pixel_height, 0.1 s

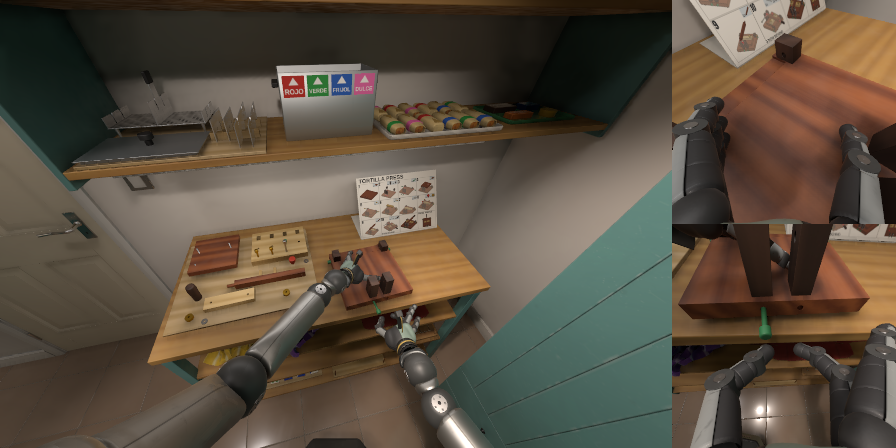R 184 765 375, -10 55 83, 97 -12 20, 22, tips 0 -21 145, 23 98 133, 0 19 147, -23 102 129. L 109 735 574, 47 56 68, 77 11 -63, 126, tips 0 76 145, 23 -74 146, 0 -74 147, -23 -74 147. Base. Head 0 41. Camera 798, 0 66 76, 100 0 0

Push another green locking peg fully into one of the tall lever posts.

R387317033500500500499t500500500i500504497m500500500r500500500 L361270045499499503491t500490503i500500500m500500500r500516505 B500500500
